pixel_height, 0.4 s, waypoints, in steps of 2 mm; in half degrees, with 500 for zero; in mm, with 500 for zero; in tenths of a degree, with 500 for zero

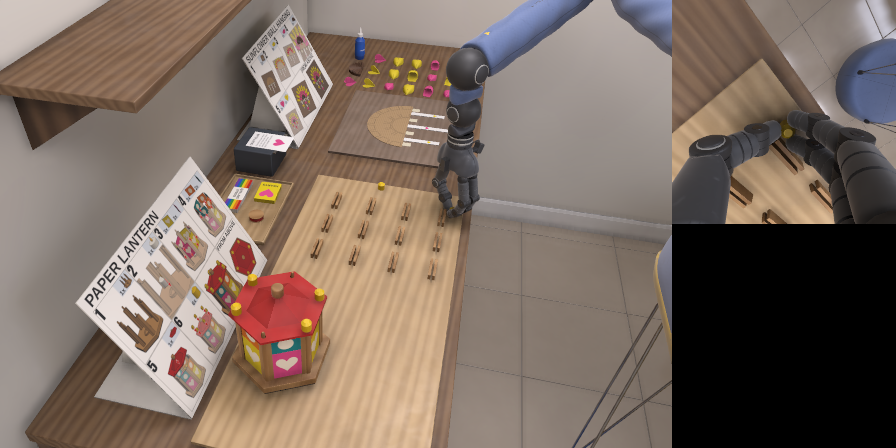R 303 910 1165, 3 100 -5, 58 -6 -82, 5, tips 0 -14 176, 15 13 178, -15 13 177. Base. Camera 1742, 1 64 77, 100 -1 0

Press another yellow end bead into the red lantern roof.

R452198427499500500495t500508497i500495498m500496498 B500501500
